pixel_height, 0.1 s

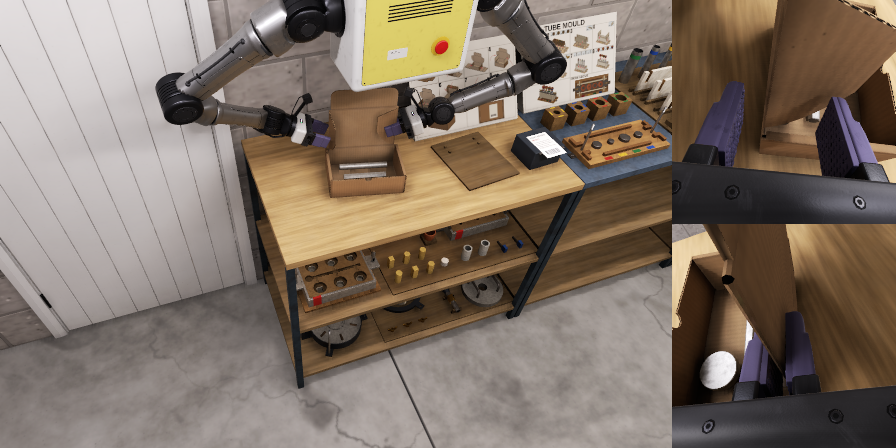R 181 1014 1308, -93 34 -13, -13 0 99, 7. L -25 1014 1276, 91 40 10, 10 1 -99, 56. Base. Camera 1153, 1 75 66, 100 -1 0

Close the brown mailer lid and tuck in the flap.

R387129139500500500493 L315131148495504515494 B500500500
